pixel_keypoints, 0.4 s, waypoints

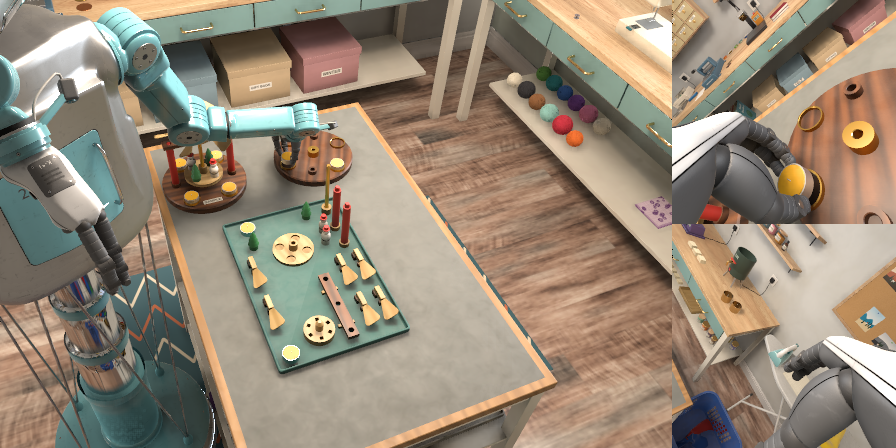R -292 33 766, -4 69 73, 71 54 -46, 96, tips 15 -12 123, 21 106 124, 4 106 125. L -132 -187 1749, -5 69 72, 58 61 -54, 32, tips 15 -23 125, 24 -71 125, 7 -70 125. Base. Camera 1208, 4 -68 -73

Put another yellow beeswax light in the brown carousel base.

R231429500 L451351507455408509448398504t501493498i500504499m500504499 B500500500
